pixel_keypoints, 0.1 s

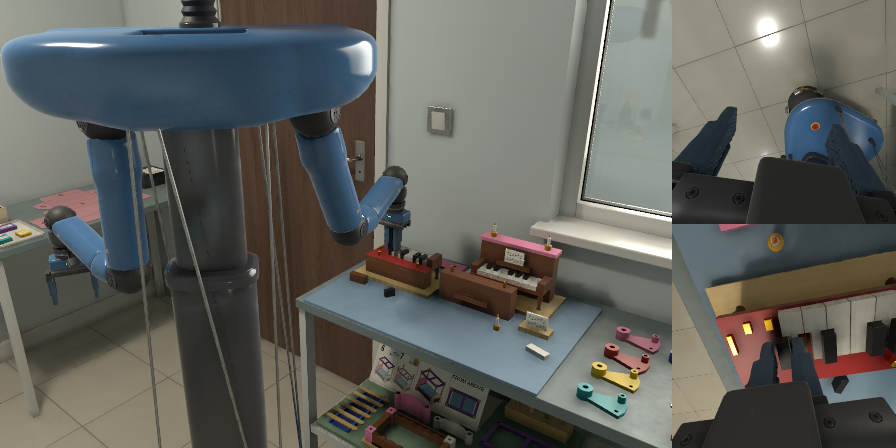R 179 70 1810, 1 93 37, 77 22 -59, 18. L -715 197 1588, 1 93 36, 92 -15 35, 94. Base. Camera 1563, -1 -93 -37

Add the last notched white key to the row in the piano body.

R556477499550527501562533498 L233546500 B500500500
